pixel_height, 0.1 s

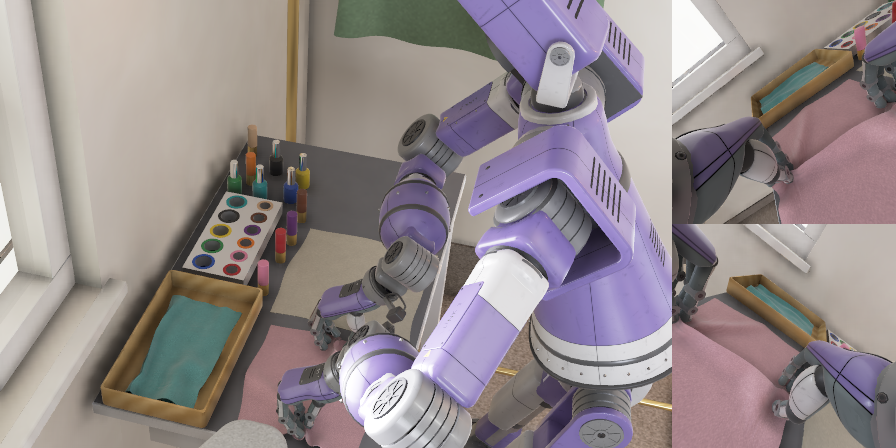R 58 1265 1235, 0 100 0, -97 0 26, 23, tips 15 32 124, 21 71 125, 4 69 126, -12 58 122. L 5 1253 1060, 0 100 0, 97 0 -25, 0, tips 14 -41 126, 21 -54 127, 4 -52 127, -13 -47 122. Base. Camera 1281, 3 63 78, 100 -4 0

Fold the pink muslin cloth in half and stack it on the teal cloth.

R338344014500500499497t500502500i500500500m500499499r500495500 L304418028t503476491i499515494m501509496r500500500 B500500500
